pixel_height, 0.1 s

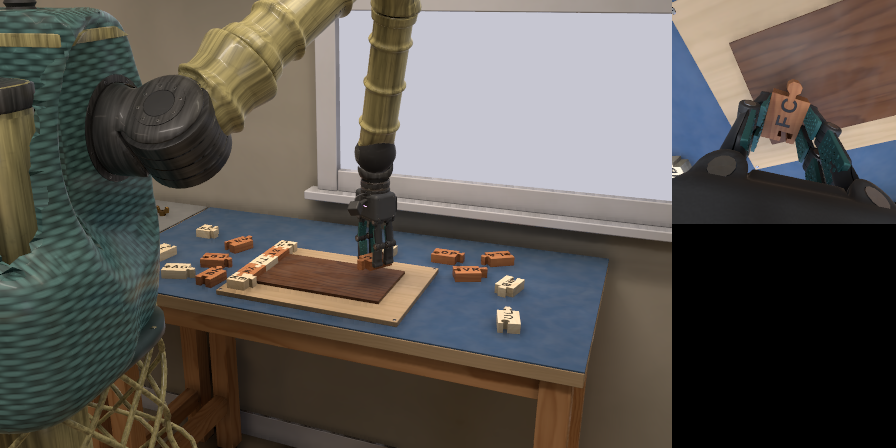R 81 597 1524, 1 100 -1, -55 1 84, 43. Base. Camera 678, 0 33 95, 100 1 0

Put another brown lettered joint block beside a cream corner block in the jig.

R355246082501528501491 B500500500
